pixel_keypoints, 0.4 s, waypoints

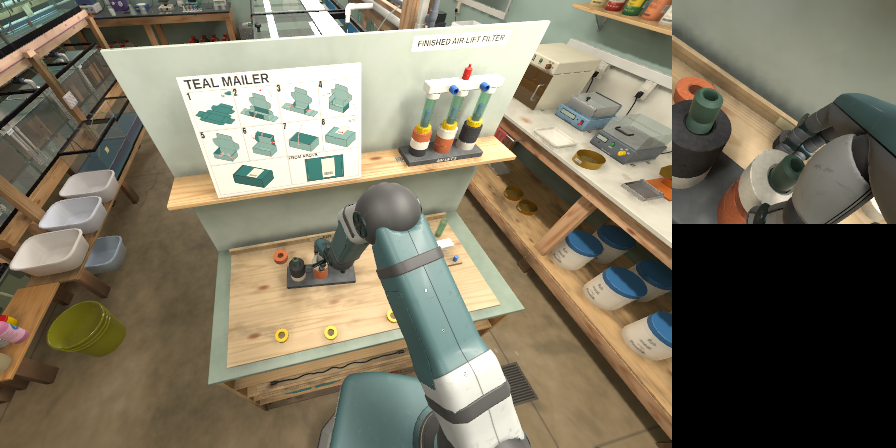R -60 133 954, -18 63 76, -20 -78 60, 47, tips 15 14 124, 21 76 125, 4 77 125. Base. Head 14 49. Camera 1808, 0 -65 -76

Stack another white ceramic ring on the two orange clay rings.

R487528508484566513482547503t502532492i499479495m500487497 B500500500
